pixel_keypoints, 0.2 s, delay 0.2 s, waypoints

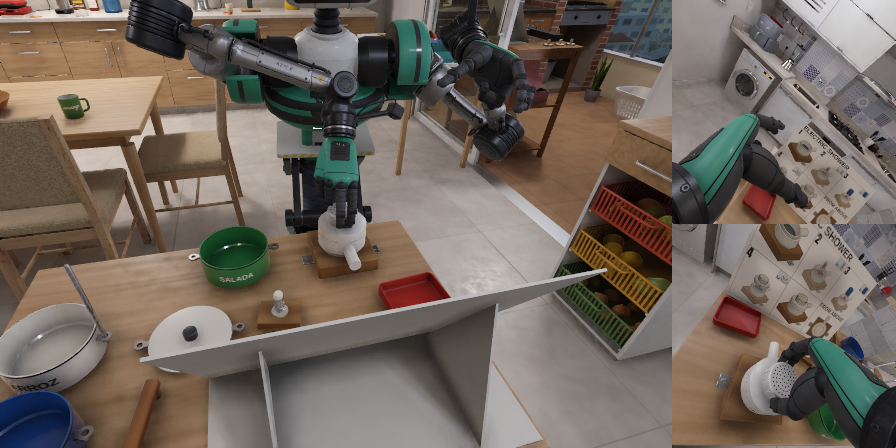R 15 -23 711, -4 80 60, -1 60 -80, 49, tips 12 14 124, 25 77 125, 7 80 125, -10 43 56, -22 42 50. L 222 -204 569, -53 70 -49, -85 -38 37, 96, tips 15 12 123, 24 -105 124, 6 -106 125, -10 -41 67, -21 -39 60. Base. Camera 508, 2 -81 -59

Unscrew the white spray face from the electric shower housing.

R510397501497474483517490521t505539489i496483496m499480494r499499500l500500500 L667245499607287499682315499t500500500i500500500m500500500r500500500l500500500 B501500500
